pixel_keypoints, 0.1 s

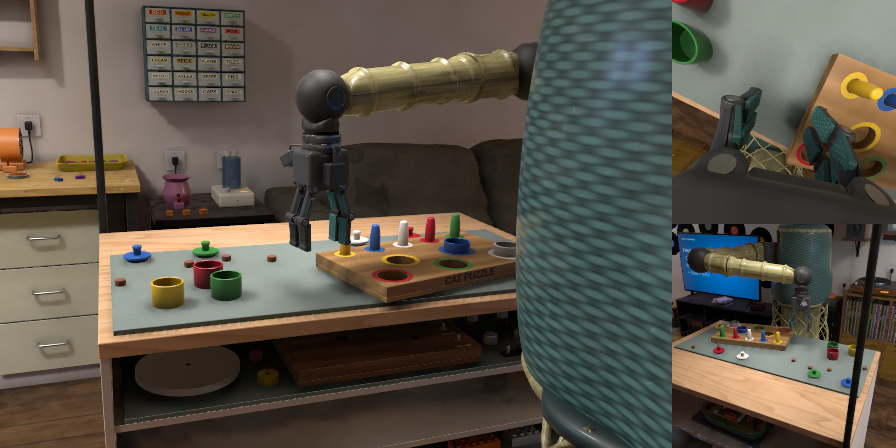R -26 21 1092, -2 97 23, 82 -12 56, 66. Camera 380, 2 -97 -24

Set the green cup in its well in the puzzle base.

R453414483430525483474516484
